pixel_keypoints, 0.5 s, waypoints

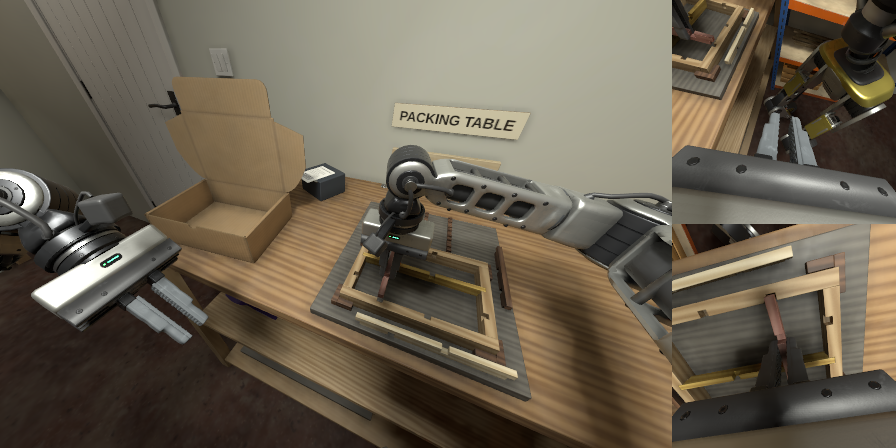R 104 91 444, 0 79 62, -92 -24 31, 9. L -180 123 274, 70 69 18, -38 57 -73, 14. Base. Camera 412, 0 -79 -61

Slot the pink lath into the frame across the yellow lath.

R560504519555575519546571512 L267552501 B500500500
